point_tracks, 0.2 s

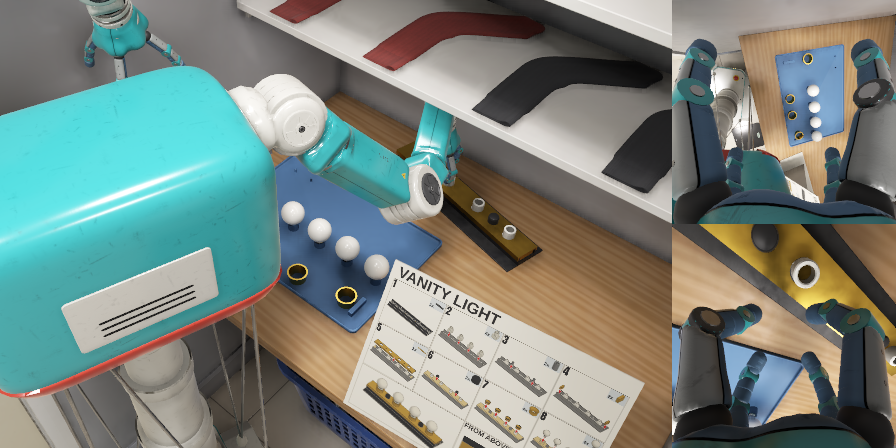R 230 -122 1551, 6 66 75, 48 64 -60, 53, tips 0 -33 123, 33 0 123, 0 33 123, -33 0 123. L -323 -258 1110, -2 36 93, 4 -93 36, 126, tips 0 73 123, 73 0 123, 0 -73 123, -73 0 123. Base. Camera 1157, 2 -68 -73
0: (440.3, 127.7, 1.461)
1: (428.1, 159.2, 1.573)
2: (446.6, 178.4, 1.528)
3: (0.000, -0.033, 0.123)
4: (0.033, 0.000, 0.123)
5: (0.000, 0.033, 0.123)
6: (-0.033, 0.000, 0.123)
10: (113.0, 14.8, 0.998)
11: (140.4, 24.7, 1.136)
12: (127.1, 102.0, 1.083)
13: (0.000, 0.073, 0.123)
14: (0.073, 0.000, 0.123)
15: (0.000, -0.073, 0.123)
16: (-0.073, 0.000, 0.123)
base: (0.000, 0.000, 0.000)

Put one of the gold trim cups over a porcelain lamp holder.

0: (427.6, 122.7, 1.468)
1: (415.1, 155.1, 1.579)
2: (437.3, 172.0, 1.538)
3: (0.000, -0.034, 0.123)
4: (0.033, 0.000, 0.124)
10: (112.8, 14.7, 0.998)
11: (140.4, 24.7, 1.136)
12: (127.0, 101.9, 1.084)
